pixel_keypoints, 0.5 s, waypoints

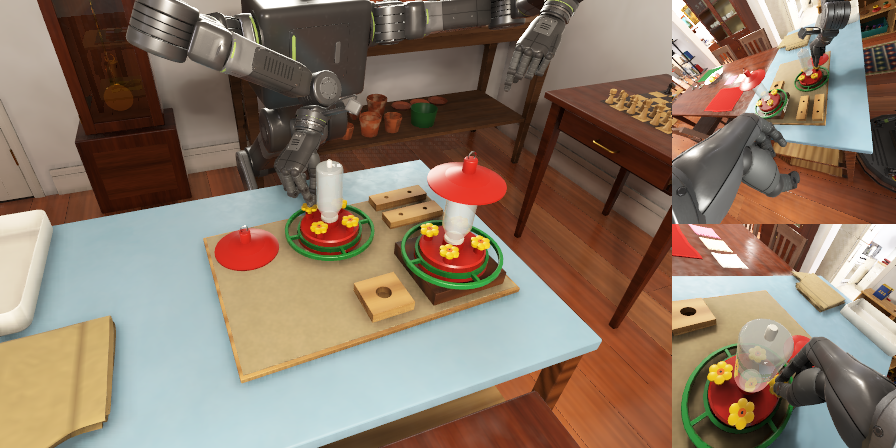R -54 -48 916, 18 86 47, -63 47 -62, 0, tips 15 39 125, 17 49 125, 7 44 69, -10 40 61, -21 40 55. L 390 -316 992, -15 72 68, 55 -51 66, 26, tips 15 -18 124, 15 -76 126, 6 -44 74, -10 -40 66, -21 -39 59. Base. Camera 1405, 1 -79 -61

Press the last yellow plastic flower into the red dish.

R460394515476470517468479513t501511497i501494498m500500501r500501501l500500501 L699202501676281499671290503t500500500i500500500m500500500r500500500l500500500 B500500500
